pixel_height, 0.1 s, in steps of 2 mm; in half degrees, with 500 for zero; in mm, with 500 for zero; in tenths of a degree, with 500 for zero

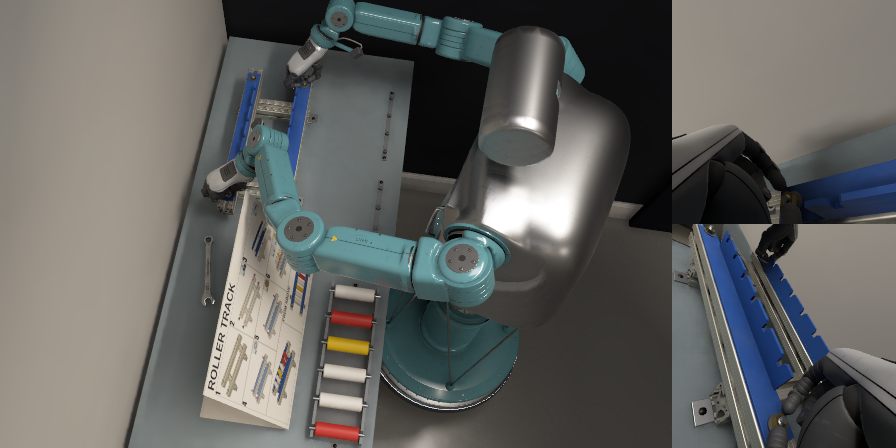R -19 1507 1080, 0 100 0, -88 0 -48, 6, tips 18 32 106, 18 63 108, 6 43 74. L -191 1503 763, 0 100 0, 94 0 35, 7, tips 18 -31 106, 18 -63 108, 6 -43 74. Base. Camera 2365, 4 91 42, 100 -4 0

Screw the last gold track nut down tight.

R302084429500493500494t500504500i501496500m500500500 L226194431500498500494t500496500i501504500m500500500 B500500500
